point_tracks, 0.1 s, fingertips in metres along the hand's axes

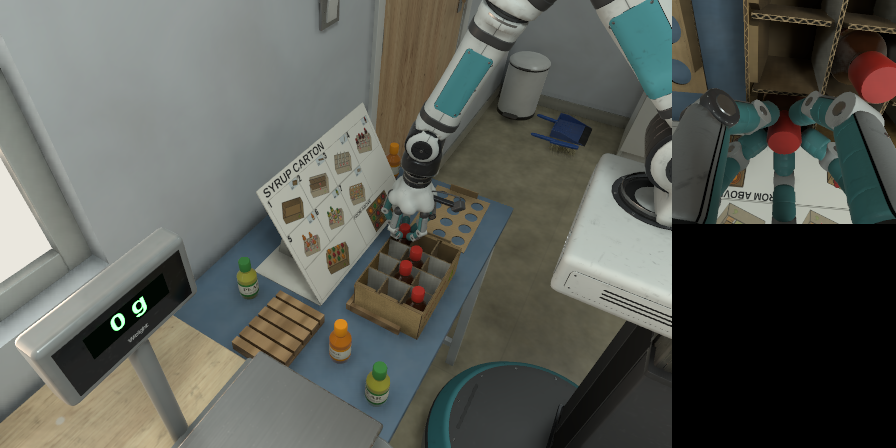R 160 11 1100, -5 69 72, -98 9 -15, 26, tips 0 -20 146, 19 -6 146, 12 17 146, -12 17 146, -19 -6 145. Base. Camera 870, 1 -73 -69
0: (413.4, 189.1, 1.013)
1: (414.1, 226.8, 1.104)
2: (395.0, 228.7, 1.096)
3 thumb: (0.000, -0.020, 0.146)
4 index: (0.019, -0.006, 0.146)
5 middle: (0.012, 0.017, 0.146)
6 ring: (-0.012, 0.017, 0.146)
7 little: (-0.019, -0.006, 0.145)
base: (0.000, 0.000, 0.000)

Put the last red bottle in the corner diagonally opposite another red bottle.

0: (413.4, 189.1, 1.013)
1: (414.2, 226.9, 1.104)
2: (394.9, 228.7, 1.096)
3 thumb: (0.000, -0.021, 0.145)
4 index: (0.020, -0.006, 0.146)
5 middle: (0.012, 0.018, 0.147)
7 little: (-0.020, -0.007, 0.145)
